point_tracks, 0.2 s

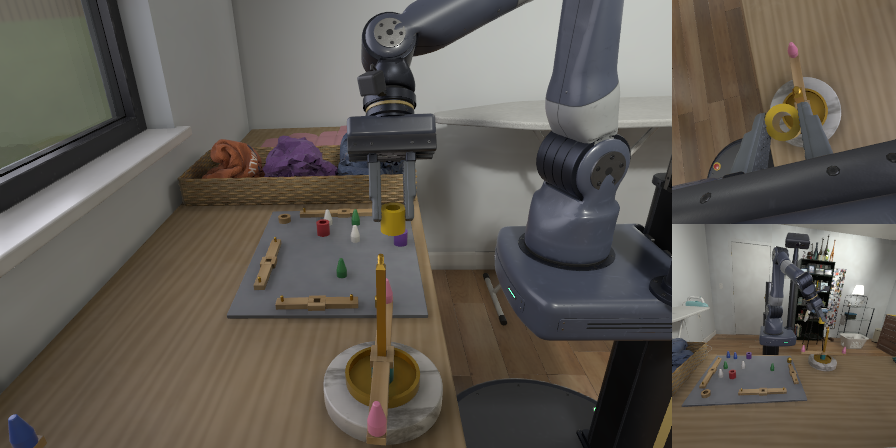R 72 -16 582, 1 99 -15, -100 2 7, 29. Camera 524, -5 -90 -44
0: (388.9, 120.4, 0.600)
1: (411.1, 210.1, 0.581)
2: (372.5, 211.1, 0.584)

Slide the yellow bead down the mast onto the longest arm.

0: (384.8, 124.0, 0.590)
1: (403.6, 215.4, 0.571)
2: (371.6, 216.1, 0.574)
